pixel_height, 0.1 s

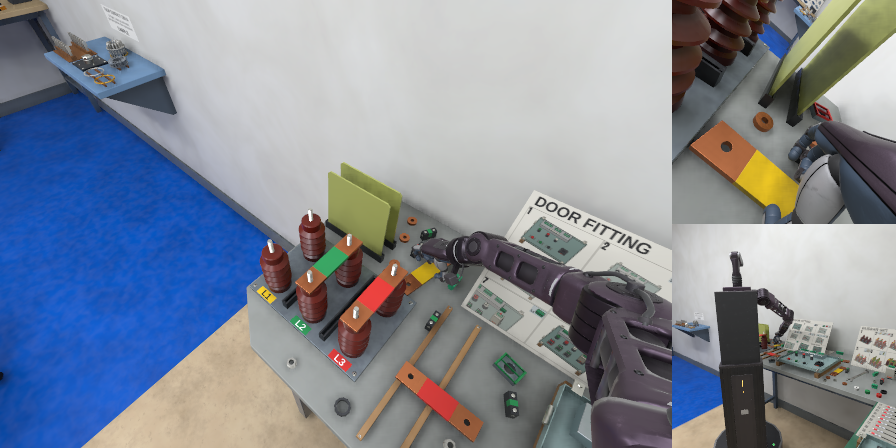R 224 687 451, 0 100 0, -58 0 81, 32, tips 13 9 91, 13 70 92, 5 36 62, -8 34 55, -18 33 50. Base. Head -9 49. Camera 706, 0 75 66, 100 0 0

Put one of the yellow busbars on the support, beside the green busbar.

R425271005500500500501t500500500i500500500m500500499r500500500l501500499
